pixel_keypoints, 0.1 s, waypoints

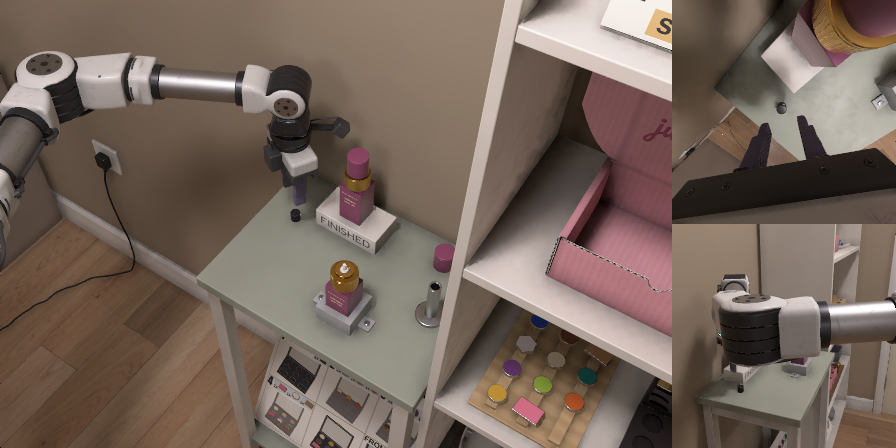R -74 -61 1352, -1 63 77, 43 70 -57, 37. Camera 1095, 0 -63 -77

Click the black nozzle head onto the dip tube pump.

R455396525451450523464482524
